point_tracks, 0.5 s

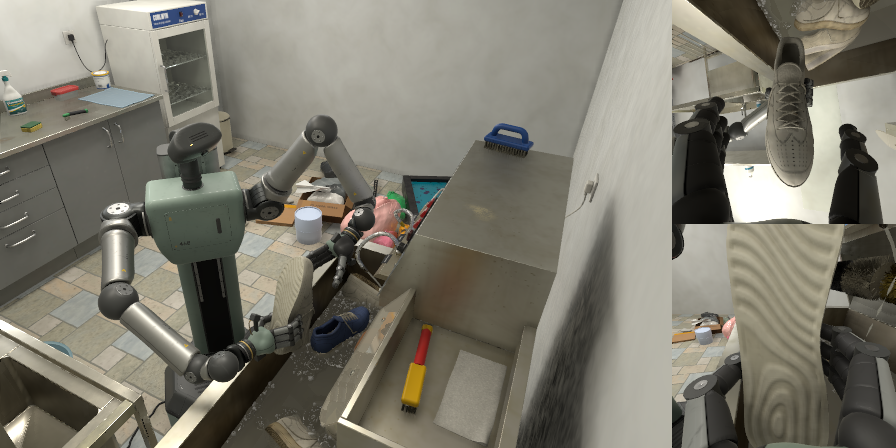R -143 280 1326, 62 -36 69, 78 21 -59, 69, tips 0 -43 144, 23 43 147, 0 43 146, -23 45 146. L -49 157 1389, -59 73 -34, 68 22 -70, 126, tips 0 76 145, 23 -74 147, 0 -74 147, -23 -74 146. Camera 1298, 1 -84 -54
0: (255.5, 341.4, 1.243)
1: (275.3, 313.9, 1.352)
2: (297.2, 324.2, 1.300)
3: (0.000, -0.043, 0.144)
4: (0.023, 0.043, 0.147)
5: (0.000, 0.043, 0.146)
6: (-0.023, 0.045, 0.146)
10: (341.9, 244.8, 1.430)
11: (335.0, 281.8, 1.338)
12: (303.8, 267.3, 1.441)
13: (0.000, 0.076, 0.145)
14: (0.023, -0.074, 0.147)
15: (0.000, -0.074, 0.147)
16: (-0.023, -0.074, 0.146)

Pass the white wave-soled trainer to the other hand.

0: (255.3, 341.0, 1.242)
1: (276.8, 314.1, 1.347)
2: (295.2, 322.8, 1.304)
3: (0.000, -0.008, 0.135)
4: (0.023, 0.018, 0.143)
5: (0.000, 0.020, 0.143)
6: (-0.023, 0.023, 0.144)
10: (339.4, 245.5, 1.418)
11: (332.0, 282.0, 1.323)
12: (300.6, 267.7, 1.426)
13: (0.000, 0.075, 0.145)
14: (0.023, -0.073, 0.147)
15: (0.000, -0.073, 0.147)
16: (-0.023, -0.073, 0.147)
